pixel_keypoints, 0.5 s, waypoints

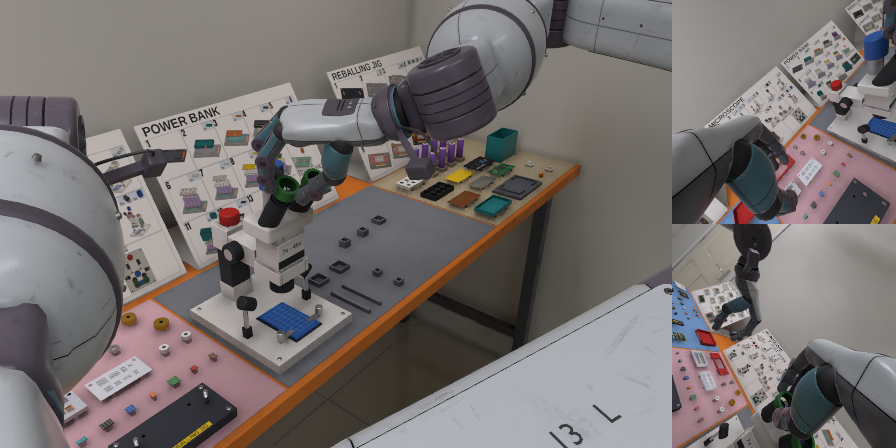R -64 -51 770, -38 59 71, -89 -45 -10, 24, tips 21 35 153, 30 79 154, 6 81 154. L -290 78 682, 2 88 47, 49 40 -78, 42, tips 21 -27 153, 30 -89 155, 6 -89 154. Base. Camera 608, -2 -88 -47

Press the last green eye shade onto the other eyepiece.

R483354508460455506440440507t500515496i499491498m500493497 L232460500260617497252577502t500500500 B500500500
